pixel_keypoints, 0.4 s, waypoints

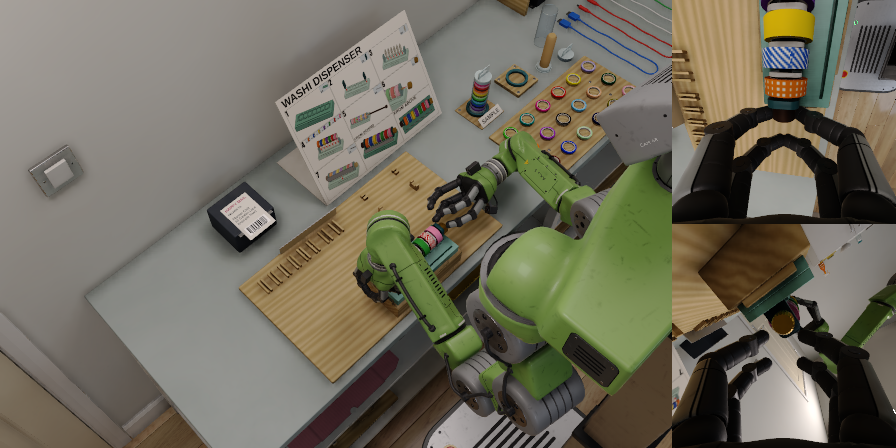R 236 -22 1585, -76 58 -28, 50 26 -83, 31, tips 19 -24 146, 18 23 146, -18 23 147, -18 -23 147. L 84 134 1521, -5 44 89, 68 67 -30, 19, tips 19 17 145, 18 -18 145, -18 -4 145, -18 5 145. Base. Camera 1462, -5 -53 -84

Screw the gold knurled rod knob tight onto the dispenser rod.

R654442476602471487616490485t500500500i500500501m500499500r500500500 L543559500542598501533586498t500470483i499544471m500542465r500458465 B500500500
